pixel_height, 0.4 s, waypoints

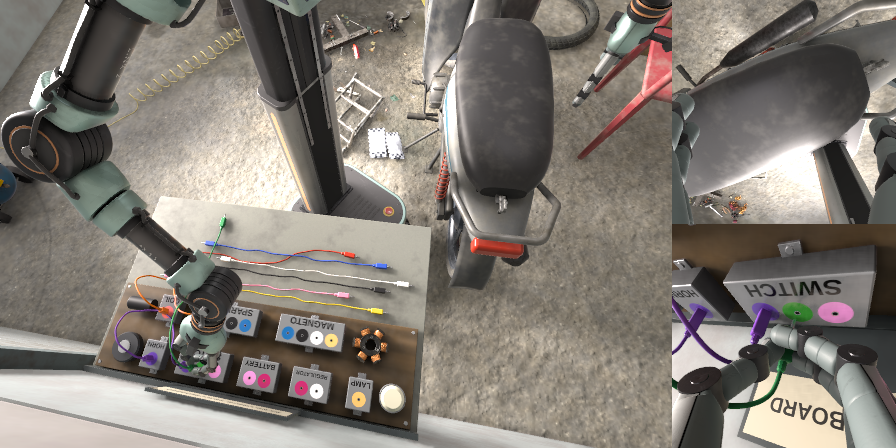R -371 760 27, -46 77 -44, 86 28 -42, 0, tips 0 -8 145, 12 -1 143, -12 12 147. L 500 623 588, 0 100 0, -65 0 -76, 126, tips 0 75 145, 12 -74 147, -12 -74 147. Base. Camera 844, -9 91 40, 100 10 0

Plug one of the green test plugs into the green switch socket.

R196361074500500500500t500508496i500498499m500484493 L595077221500500500500 B500500500
